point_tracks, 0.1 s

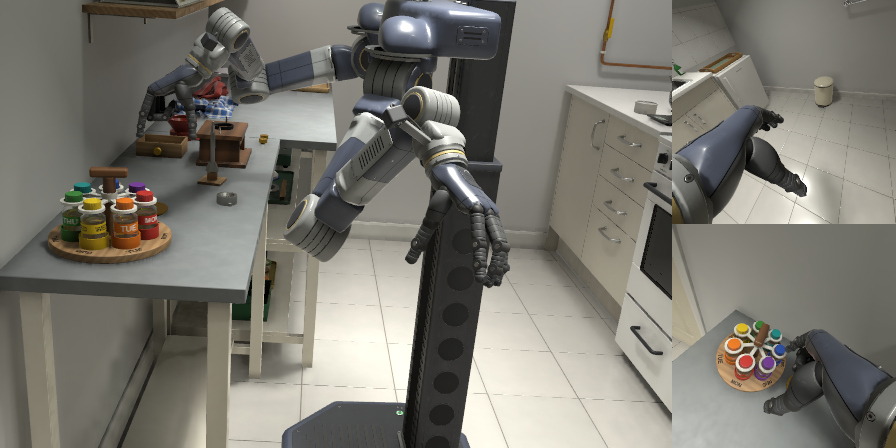R -335 -181 1431, -5 99 10, -99 -4 -10, 59, tips 15 -4 124, 15 98 126, 6 43 74, -10 40 66, -22 39 59. L 146 54 953, -28 96 -3, -69 -18 70, 96, tips 15 12 123, 21 -106 124, 4 -106 125, -13 -107 122, -28 -104 102. Base. Camera 546, 7 -94 -34
0: (166.7, 69.4, 1.419)
1: (185.6, 132.1, 1.435)
2: (144.6, 130.1, 1.427)
3: (0.015, -0.004, 0.124)
4: (0.015, 0.098, 0.126)
5: (0.006, 0.043, 0.074)
6: (-0.010, 0.040, 0.066)
7: (-0.022, 0.039, 0.059)
10: (470.9, 176.4, 0.957)
11: (412.3, 254.8, 0.993)
12: (482.9, 273.8, 0.912)
13: (0.015, 0.012, 0.123)
14: (0.021, -0.106, 0.124)
15: (0.004, -0.106, 0.125)
16: (-0.013, -0.107, 0.122)
17: (-0.028, -0.104, 0.102)
base: (0.000, 0.000, 0.000)

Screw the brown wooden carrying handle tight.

0: (182.7, 65.1, 1.445)
1: (201.7, 126.4, 1.454)
2: (161.2, 124.8, 1.443)
4: (0.016, 0.098, 0.126)
7: (-0.022, 0.040, 0.059)
10: (470.7, 176.6, 0.957)
11: (412.2, 255.0, 0.993)
12: (482.8, 274.0, 0.912)
